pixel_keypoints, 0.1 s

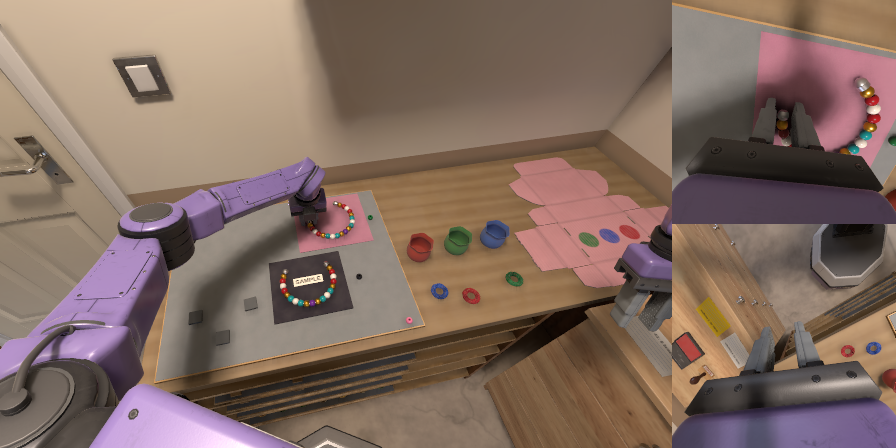R 473 148 488, 1 86 51, -98 -9 17, 30. L -80 -14 901, -5 45 89, 98 -14 12, 25. Base. Head 18 51. Camera 1514, 0 -63 -77

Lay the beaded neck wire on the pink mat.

R837546500 L470459500478490500466493501 E499500
